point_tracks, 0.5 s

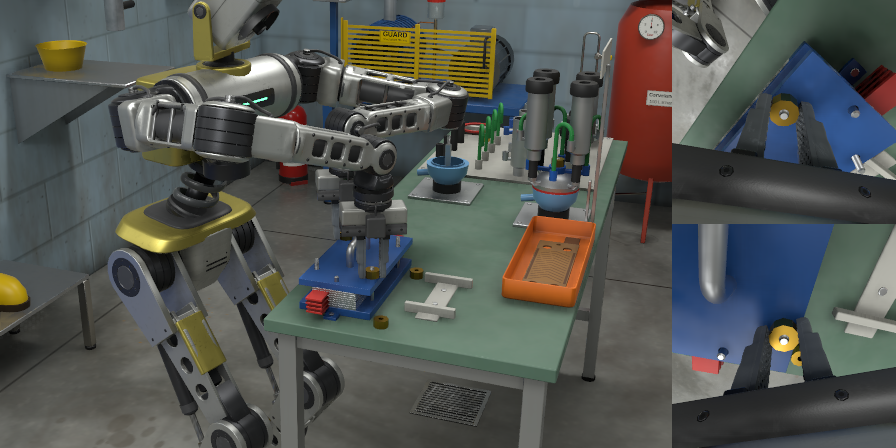R 63 80 1591, 0 93 36, 100 -4 9, 24. L 20 15 1756, 1 93 36, 99 -4 9, 24. Base. Camera 708, 0 -93 -36
0: (372.0, 204.2, 1.547)
1: (358.5, 269.6, 1.589)
2: (383.9, 268.5, 1.593)
10: (345.0, 171.2, 1.712)
11: (356.7, 230.3, 1.758)
12: (333.7, 231.3, 1.753)
base: (0.000, 0.000, 0.000)

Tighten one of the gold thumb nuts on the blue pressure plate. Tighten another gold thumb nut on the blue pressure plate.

0: (372.0, 204.2, 1.547)
1: (368.4, 267.0, 1.599)
2: (374.0, 271.2, 1.583)
10: (345.0, 171.2, 1.713)
11: (347.5, 232.6, 1.747)
12: (342.6, 229.2, 1.764)
